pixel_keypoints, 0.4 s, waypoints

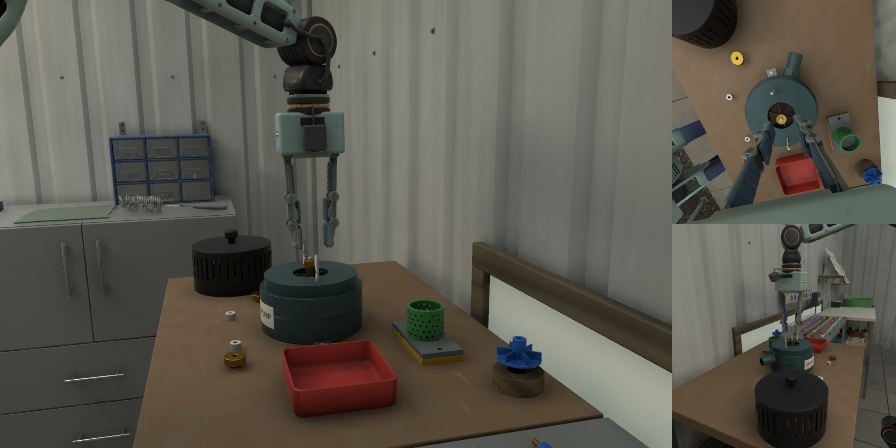R -36 14 865, 2 98 19, 98 -6 21, 35. Camera 326, -2 -98 -19

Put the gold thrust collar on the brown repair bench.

R471406505455524505490520505
